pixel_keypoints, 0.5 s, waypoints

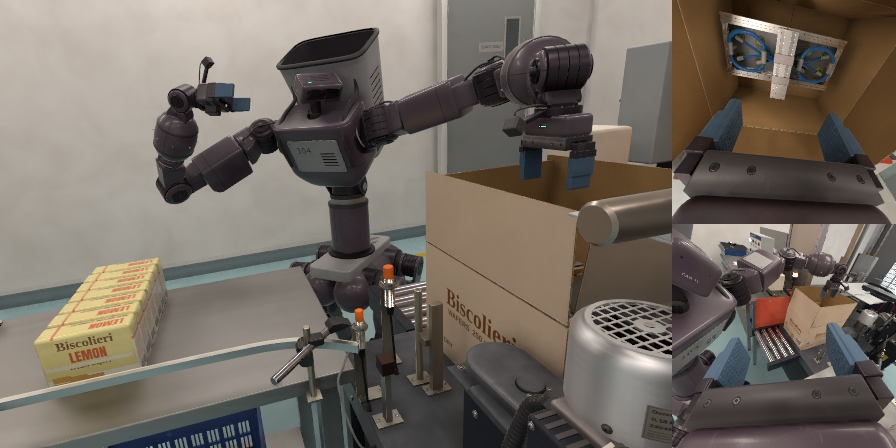R -279 -359 1118, 98 6 -21, -21 -6 -98, 94. L 374 -82 676, 9 95 29, -26 -26 93, 94. Camera 433, -8 -95 -29

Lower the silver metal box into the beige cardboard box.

R364311500410322500393299500 L704239524676347521725349525
